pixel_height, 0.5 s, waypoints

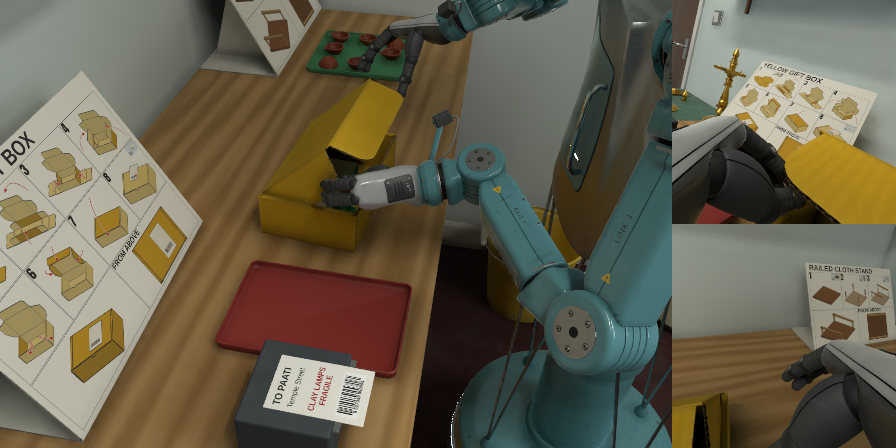R 86 542 1075, -49 81 -31, -58 -5 81, 94, tips 15 -8 124, 21 101 126, 4 101 125. L -6 582 796, -71 43 56, 68 18 71, 0, tips 17 -39 124, 20 -53 125, 4 -50 124. Base. Camera 700, 0 64 77, 100 0 0

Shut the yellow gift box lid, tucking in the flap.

R367058201516455466499t500500500m500500500 L330187114499501499500t495471485i499521490m500504498 B500500500
